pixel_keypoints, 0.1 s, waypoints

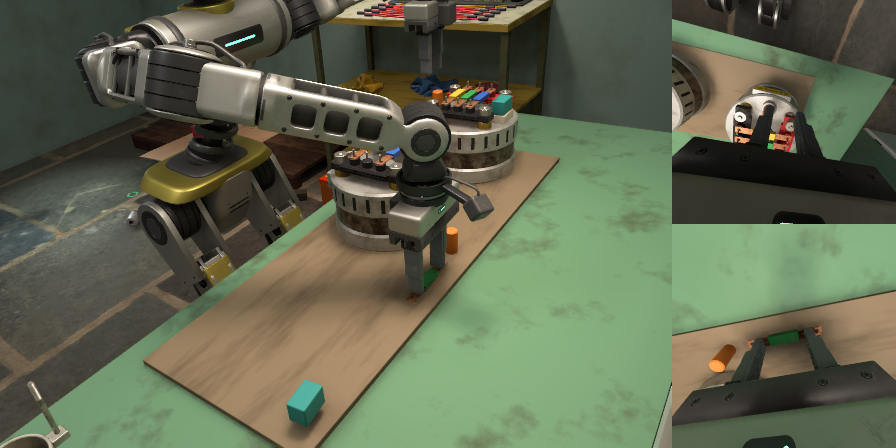R 127 66 776, 11 85 52, -57 48 -66, 55. L 182 -304 1060, 11 85 52, 59 -47 65, 29. Base. Camera 1338, -10 -85 -52

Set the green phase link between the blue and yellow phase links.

R588460503601551503577594503 L592163500600256500586267500
